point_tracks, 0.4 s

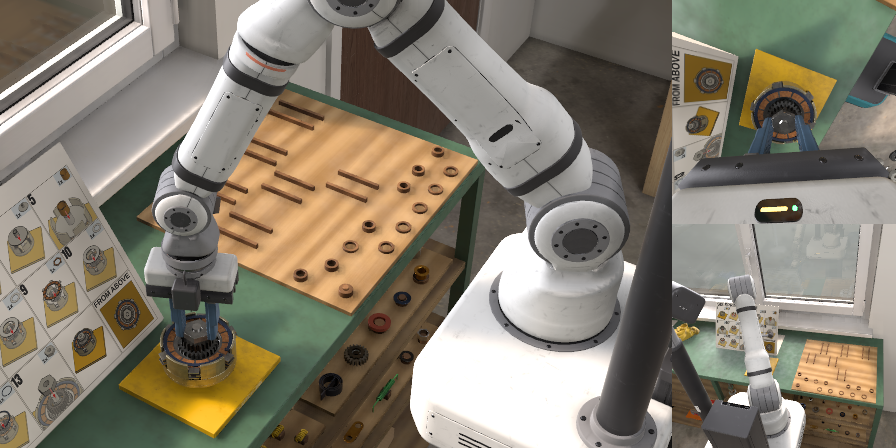R -185 137 1489, -2 75 66, 99 9 -7, 31. Base. Camera 1192, 2 -75 -66
0: (189.8, 260.7, 1.409)
1: (176.6, 324.4, 1.490)
2: (214.6, 328.2, 1.487)
base: (0.000, 0.000, 0.000)

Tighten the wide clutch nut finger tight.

0: (189.1, 260.4, 1.410)
1: (180.3, 321.5, 1.495)
2: (209.7, 330.4, 1.484)
